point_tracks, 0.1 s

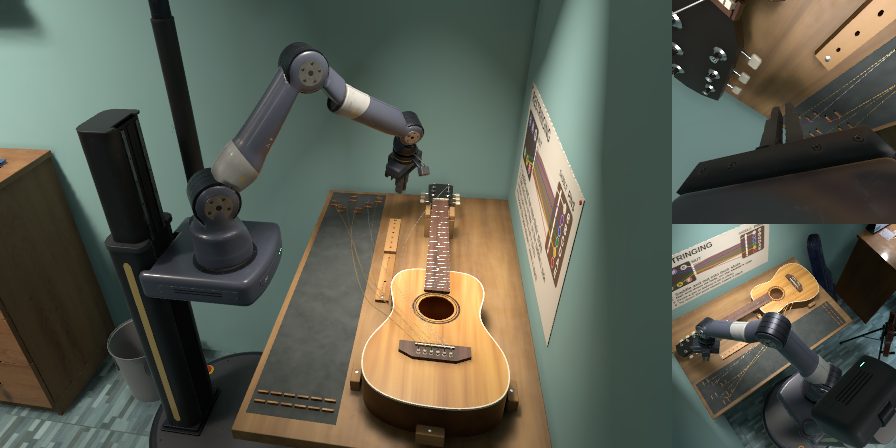R 191 -108 1500, 1 64 77, -67 58 -47, 7. Base. Camera 816, -4 -84 -54
0: (403.6, 156.5, 1.408)
1: (402.7, 183.9, 1.507)
2: (397.1, 189.0, 1.494)
base: (0.000, 0.000, 0.000)

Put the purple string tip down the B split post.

0: (398.3, 163.5, 1.407)
1: (396.6, 186.8, 1.513)
2: (389.4, 191.6, 1.503)
